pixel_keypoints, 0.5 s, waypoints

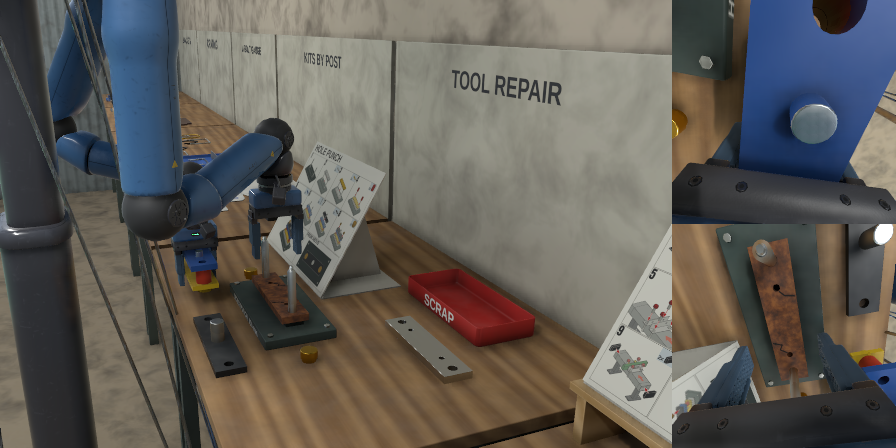R -118 50 1301, 0 96 29, -93 11 -34, 74. L -309 118 1454, 0 96 29, -93 11 -35, 58. Base. Camera 569, 0 -96 -29

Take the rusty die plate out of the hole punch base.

R440510519464589518420599519 L358497498346577499376570497 B500500500
